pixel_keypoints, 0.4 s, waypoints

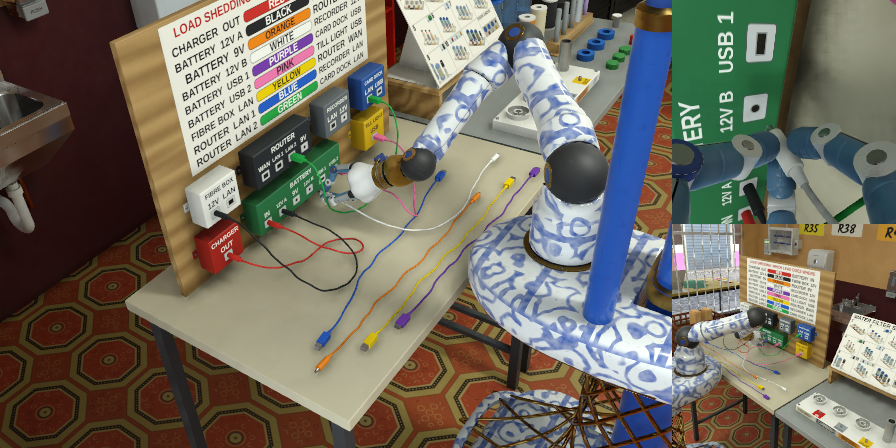R -19 -69 1612, -76 23 61, 27 96 -2, 7, tips 0 -12 143, 11 4 145, -10 4 145. Base. Camera 975, -8 -80 -60

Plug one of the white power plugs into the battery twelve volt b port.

R531435500489449500492460500t500511494i477488484m522489485 B500500500
